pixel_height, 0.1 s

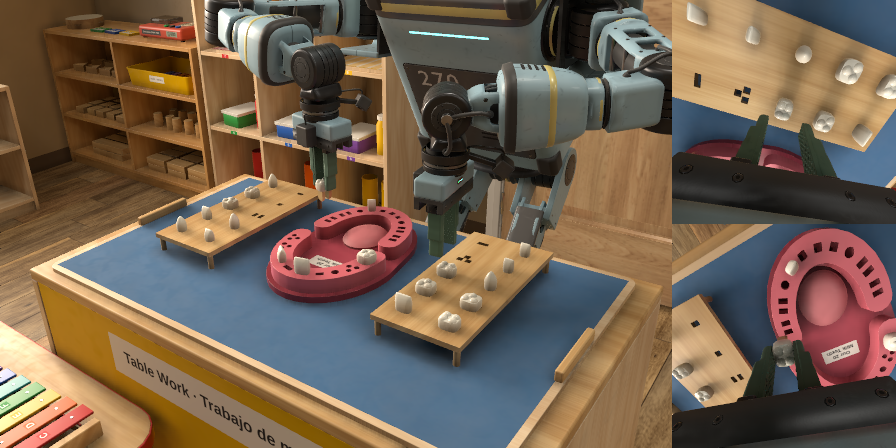R -42 461 1146, 0 100 0, 64 0 -77, 23. L 143 484 933, 0 100 0, -54 0 -84, 38. Base. Camera 586, -2 43 90, 100 5 0

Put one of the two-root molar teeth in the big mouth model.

R328182121500491500491 L446245096500509500500 B500500500
